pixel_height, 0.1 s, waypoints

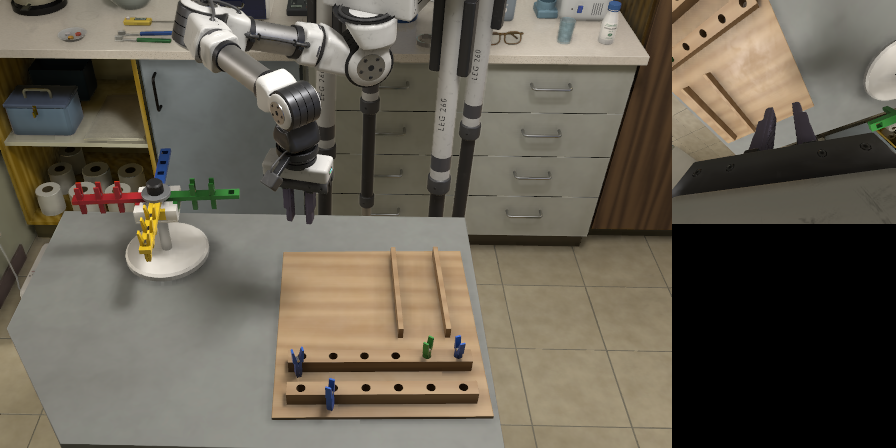R -63 814 991, 0 100 1, -97 0 24, 24. Base. Camera 1030, 0 64 76, 100 0 0

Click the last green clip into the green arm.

R346249188500514500500 B501500500
